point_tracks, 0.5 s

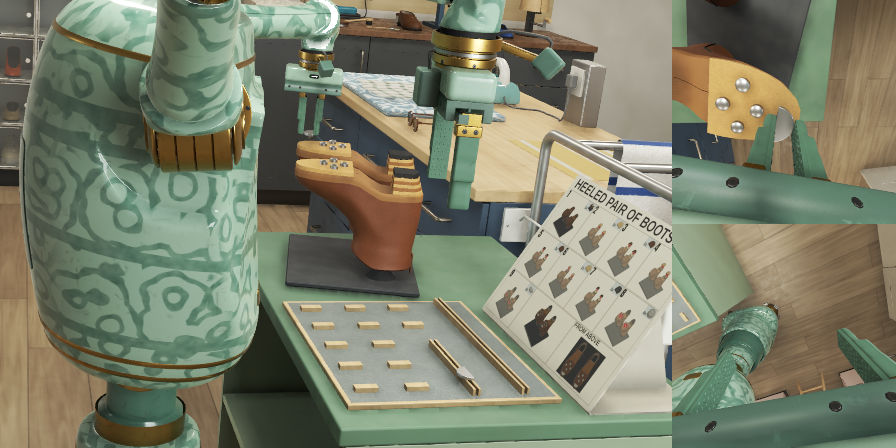R 115 -44 1152, -10 95 28, 8 29 -95, 110. L -54 -190 2213, -11 95 28, -99 -10 -5, 19. Base. Camera 702, 10 -95 -28
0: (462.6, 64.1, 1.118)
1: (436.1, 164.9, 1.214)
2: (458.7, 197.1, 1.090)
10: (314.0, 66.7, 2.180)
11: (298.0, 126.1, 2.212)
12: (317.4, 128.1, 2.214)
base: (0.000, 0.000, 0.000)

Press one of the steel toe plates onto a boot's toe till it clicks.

0: (462.5, 64.1, 1.118)
1: (436.1, 164.9, 1.214)
2: (458.7, 197.1, 1.090)
10: (313.1, 72.1, 2.184)
11: (301.8, 131.7, 2.216)
12: (311.8, 132.8, 2.217)
